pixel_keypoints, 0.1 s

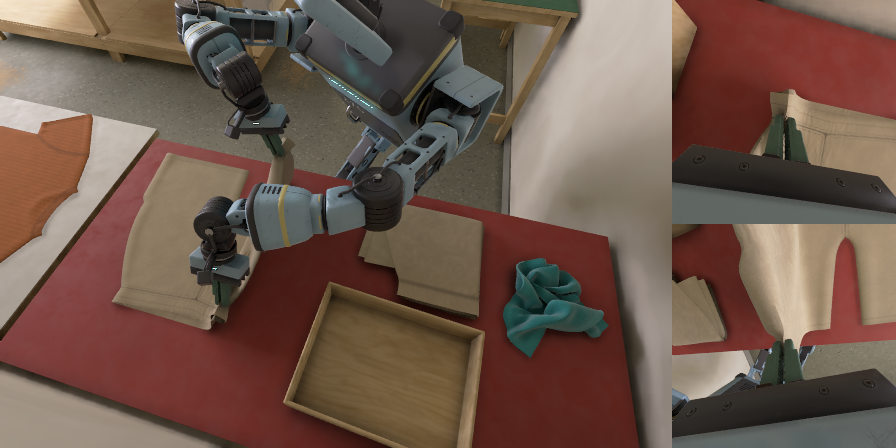R -145 -183 868, 24 57 78, -93 -9 35, 4. L -253 167 773, -12 85 52, -96 -23 15, 5. Base. Camera 833, 0 -53 -85

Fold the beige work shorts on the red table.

R420331501444390502438390499 L383546501382609500389612501 B507487500
